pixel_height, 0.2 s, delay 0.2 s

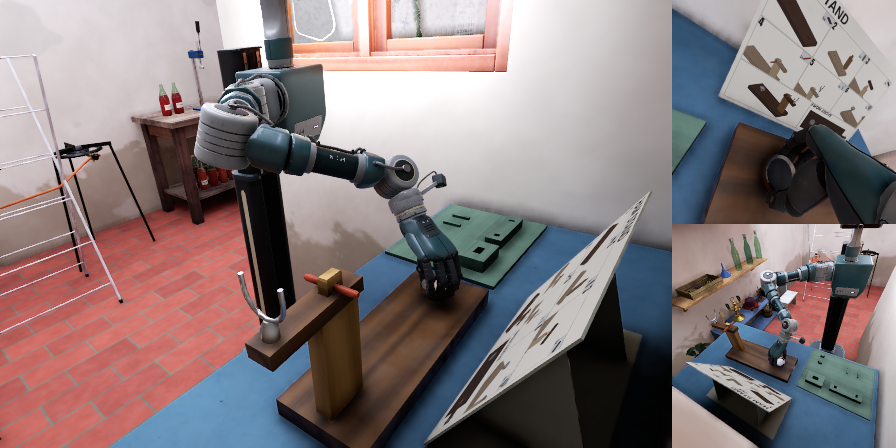R 165 461 686, 0 100 0, 54 0 -84, 49, tips 15 13 125, 21 77 125, 4 77 125, -12 70 122, -28 72 109. Camera 525, -3 42 91, 100 7 0

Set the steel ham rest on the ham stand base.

R435282064500500500508t500495500i500504500m500504500r500505500l500505500
